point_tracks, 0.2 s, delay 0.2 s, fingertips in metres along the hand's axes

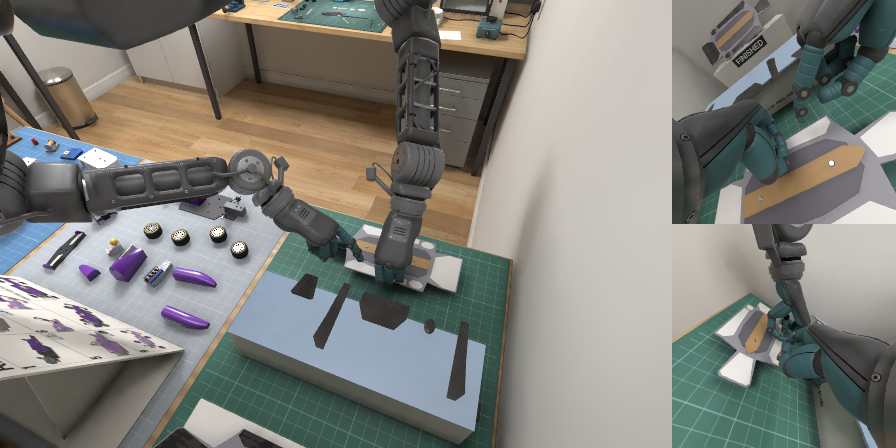R -15 62 713, 21 72 66, 86 19 -48, 0, tips 33 78 94, 29 110 121, 5 40 64, -10 38 59. L 97 100 710, 2 69 72, 33 -69 65, 0, tips 18 -41 105, 19 -52 107, 6 -44 71, -10 -40 63. Base. Camera 1470, -2 -67 -74
0: (312.1, 208.9, 0.634)
1: (323.0, 253.3, 0.718)
2: (331.7, 255.7, 0.708)
3 thumb: (0.033, 0.078, 0.094)
4 index: (0.029, 0.110, 0.121)
5 middle: (0.005, 0.040, 0.064)
6 ring: (-0.010, 0.038, 0.059)
10: (389.8, 232.9, 0.623)
11: (385.6, 270.0, 0.716)
12: (383.1, 277.9, 0.703)
13 thumb: (0.018, -0.041, 0.105)
14 index: (0.019, -0.052, 0.107)
15 middle: (0.006, -0.044, 0.071)
16 ring: (-0.010, -0.040, 0.063)
base: (0.000, 0.000, 0.000)

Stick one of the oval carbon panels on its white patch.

4 index: (0.028, 0.110, 0.122)
6 ring: (-0.010, 0.038, 0.060)
10: (393.4, 234.3, 0.622)
11: (388.8, 271.2, 0.715)
12: (386.3, 279.2, 0.702)
13 thumb: (0.018, -0.047, 0.103)
14 index: (0.020, -0.047, 0.104)
15 middle: (0.006, -0.044, 0.066)
16 ring: (-0.010, -0.041, 0.059)
